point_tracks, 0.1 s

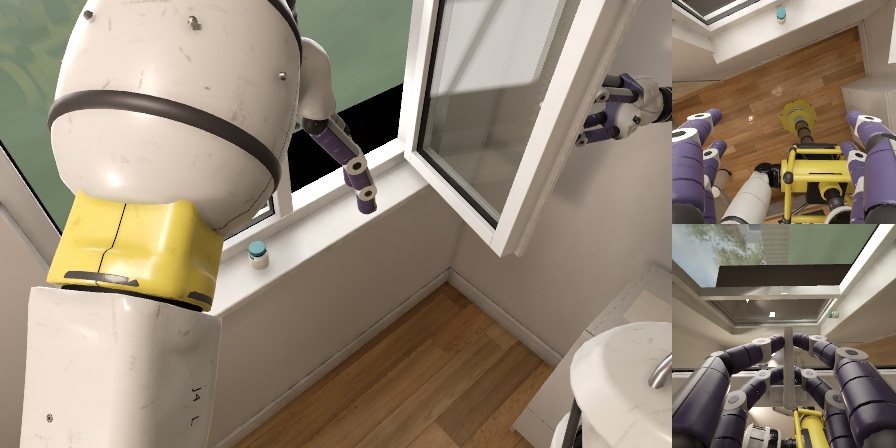R 526 -266 1068, -99 8 -6, 1 69 73, 9, tips 29 -10 231, 29 25 237, -29 13 234, -29 -5 231. L -78 -26 608, 0 68 73, 95 -22 21, 202, tips 29 117 235, 29 -117 234, -29 -117 234, -29 117 235. Camera 1038, 0 -69 -72
0: (604.9, 107.6, 1.076)
1: (558.7, 105.4, 1.058)
2: (554.4, 116.2, 1.079)
3: (0.029, -0.010, 0.231)
4: (0.029, 0.025, 0.237)
5: (-0.029, 0.013, 0.234)
6: (-0.029, -0.005, 0.231)
10: (267.4, 129.7, 0.521)
11: (354.6, 186.7, 0.631)
12: (193.9, 222.1, 0.585)
13: (0.029, 0.117, 0.235)
14: (0.029, -0.117, 0.234)
15: (-0.029, -0.117, 0.234)
16: (-0.029, 0.117, 0.235)

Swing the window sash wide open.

0: (603.2, 108.7, 1.086)
1: (557.0, 108.5, 1.070)
2: (554.0, 115.7, 1.084)
3: (0.029, -0.007, 0.229)
4: (0.029, 0.015, 0.234)
5: (-0.029, 0.005, 0.231)
6: (-0.029, 0.001, 0.229)
10: (266.5, 129.5, 0.521)
11: (354.1, 186.4, 0.632)
12: (193.6, 222.1, 0.586)
